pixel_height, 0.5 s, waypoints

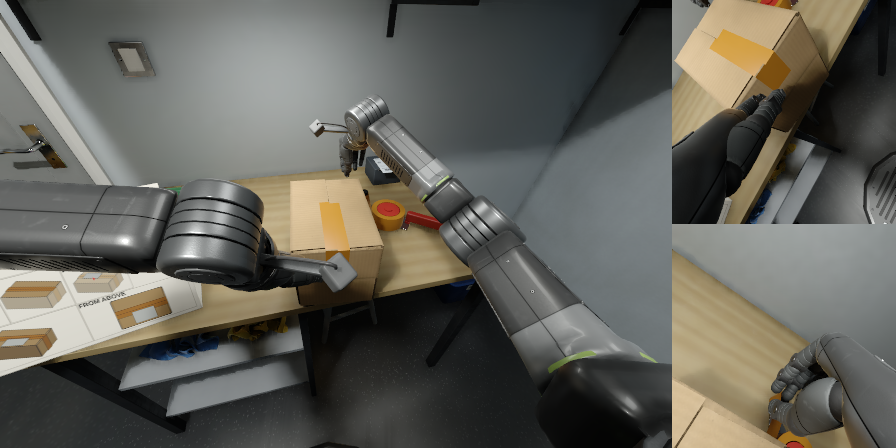R 34 361 644, -1 100 9, -13 -9 99, 5, tips 15 36 124, 21 57 125, 4 57 126, -12 58 122, -28 59 110. L -68 359 199, -7 97 -23, -25 -24 -94, 28, tips 56 -104 74, 27 -144 97, 5 -150 106, -18 -145 97, -40 -123 85. Base. Head -15 38. Camera 558, 1 66 75, 100 -1 0

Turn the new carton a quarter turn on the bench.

R351179177500500500499t500500501i500500500m500500500r500501500l500500500 L279305179500500500501t500500500i500500500m500497496r500500500l500500500 B500500500 E500500
